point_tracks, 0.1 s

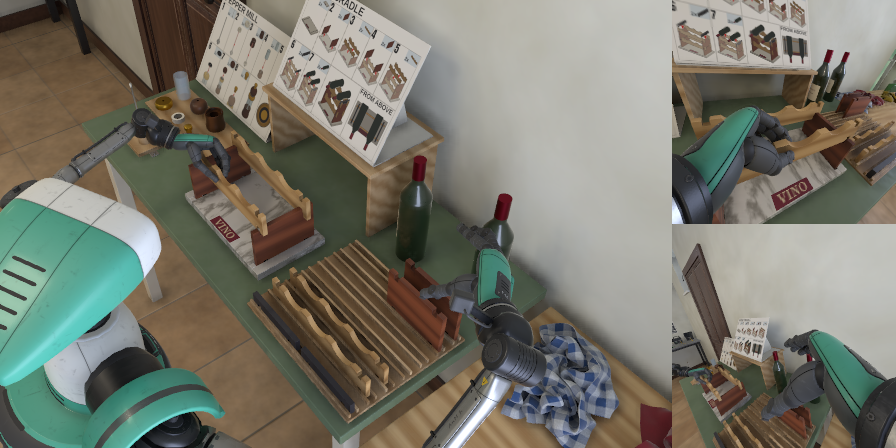R 168 57 1030, -52 -10 85, 54 -81 23, 96, tips 15 -12 123, 21 106 124, 4 106 125, -13 107 122, -28 104 102. L -283 -119 1641, 47 88 4, -86 46 -22, 7, tips 15 -35 124, 21 -59 125, 4 -55 125, -13 -52 121, -27 -55 110. Base. Camera 2087, 0 -70 -71
0: (503.1, 274.0, 0.928)
1: (426.1, 292.4, 1.016)
2: (464.3, 229.8, 1.043)
3: (0.015, -0.012, 0.123)
4: (0.021, 0.106, 0.124)
5: (0.004, 0.106, 0.125)
6: (-0.013, 0.107, 0.122)
7: (-0.028, 0.104, 0.102)
10: (194.9, 129.9, 1.636)
11: (213.4, 176.4, 1.638)
12: (223.4, 171.4, 1.644)
13: (0.015, -0.035, 0.124)
14: (0.021, -0.059, 0.125)
15: (0.004, -0.055, 0.125)
16: (-0.013, -0.052, 0.121)
17: (-0.027, -0.055, 0.110)
base: (0.000, 0.000, 0.000)

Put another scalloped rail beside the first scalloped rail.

0: (503.4, 274.3, 0.927)
1: (426.3, 292.7, 1.016)
2: (464.5, 230.0, 1.042)
10: (195.3, 131.9, 1.639)
11: (215.0, 177.7, 1.642)
12: (222.4, 174.0, 1.647)
13: (0.013, -0.049, 0.119)
14: (0.021, -0.052, 0.122)
15: (0.005, -0.048, 0.122)
16: (-0.013, -0.051, 0.121)
